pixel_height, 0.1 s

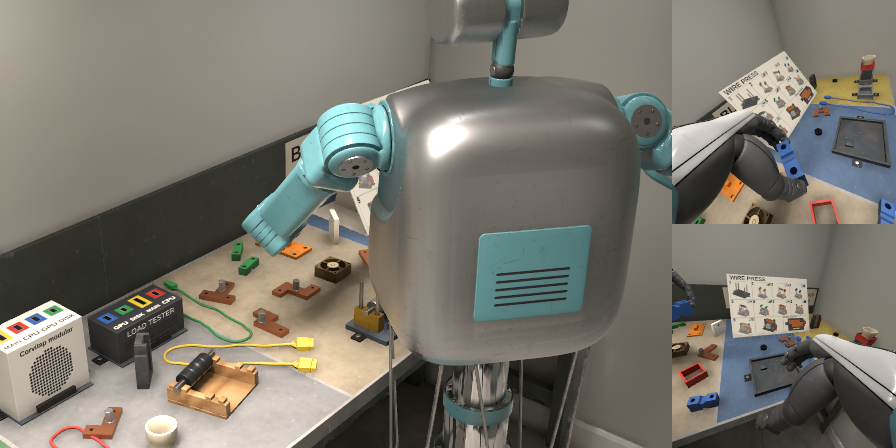R 466 821 1776, -56 82 -12, -20 0 98, 76, tips 15 1 124, 24 92 125, 7 93 126. L 150 786 1788, 37 93 7, 19 0 -98, 54, tips 14 -12 124, 24 -81 125, 7 -81 125. Base. Camera 1002, 1 44 90, 100 -1 0

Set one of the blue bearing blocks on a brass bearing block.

R549203182500500500499t500500500i500501500m500500500 L401184218500500500485t502473495i499515498m500514497 B491497524
